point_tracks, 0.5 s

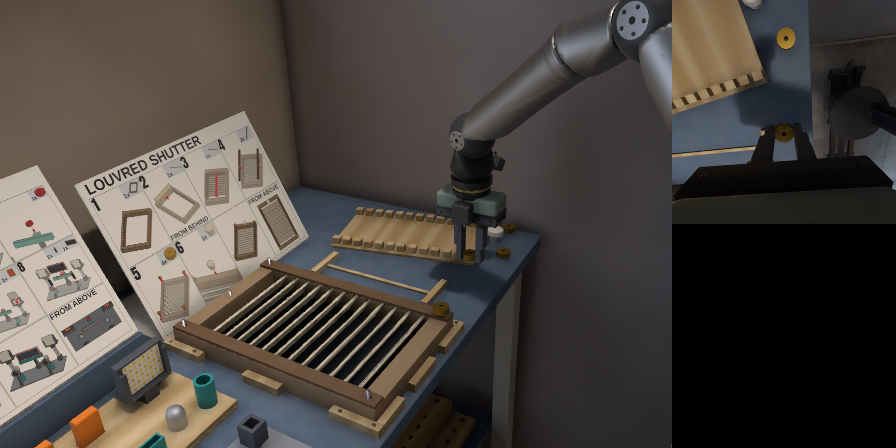R 242 52 1172, 8 89 45, 82 20 -54, 26. Base. Camera 1459, -8 -89 -45
0: (470.3, 191.2, 1.118)
1: (457.8, 249.2, 1.185)
2: (481.3, 254.9, 1.160)
base: (0.000, 0.000, 0.000)

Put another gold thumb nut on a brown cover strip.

0: (436.6, 207.2, 1.033)
1: (431.8, 271.4, 1.090)
2: (443.6, 272.9, 1.082)
